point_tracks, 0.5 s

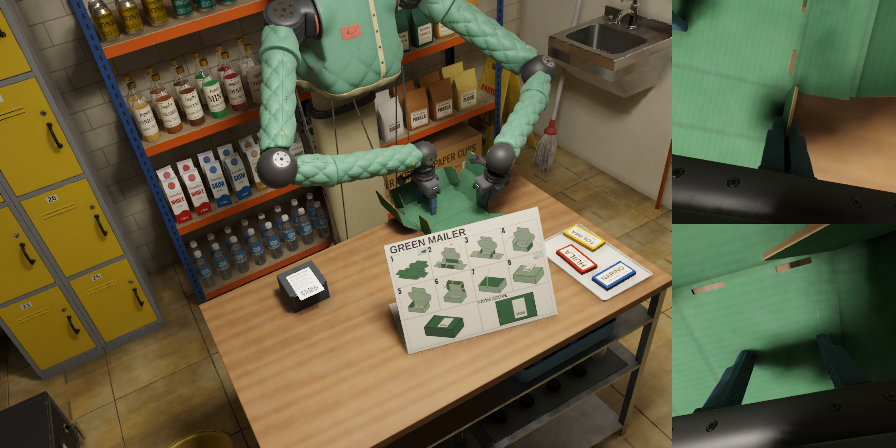R 313 -63 2012, 15 77 62, -44 -51 74, 70. L 494 -80 1933, -2 57 82, 88 -38 28, 3. Base. Camera 2058, -15 -77 -62
0: (423.8, 176.1, 1.938)
1: (433.1, 211.1, 1.979)
2: (418.4, 198.5, 2.045)
10: (492.7, 175.7, 1.835)
11: (486.9, 197.6, 1.937)
12: (481.3, 200.1, 1.930)
base: (0.000, 0.000, 0.000)

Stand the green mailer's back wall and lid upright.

0: (423.9, 177.9, 1.943)
1: (433.2, 212.9, 1.984)
2: (418.6, 200.2, 2.051)
10: (477.6, 160.5, 1.872)
11: (479.5, 188.1, 1.955)
12: (473.5, 191.0, 1.948)
